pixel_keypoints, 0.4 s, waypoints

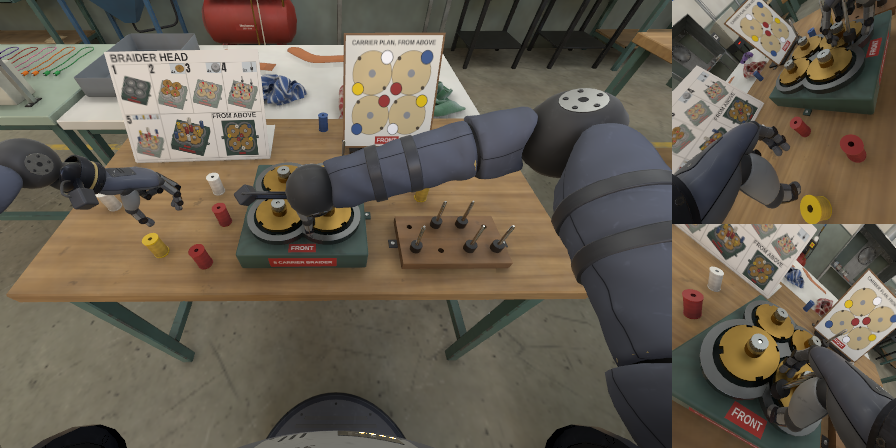R -57 -9 606, -2 62 79, -4 -79 62, 50, tips 15 17 125, 23 83 125, 6 82 124, -10 41 63, -22 40 57. L -382 -26 609, 0 62 79, -62 62 -49, 47, tips 15 -16 125, 24 -78 125, 7 -78 125, -10 -40 66, -21 -39 59. Base. Head 0 52. Camera 569, 0 -62 -78

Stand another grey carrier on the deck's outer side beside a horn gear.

R468413453472497462472463458t500500500i500494500m500495501r500500502l501499502 L296418500315494503339469498t500501500i500500500m500500500r500500500l500500500 B500500500
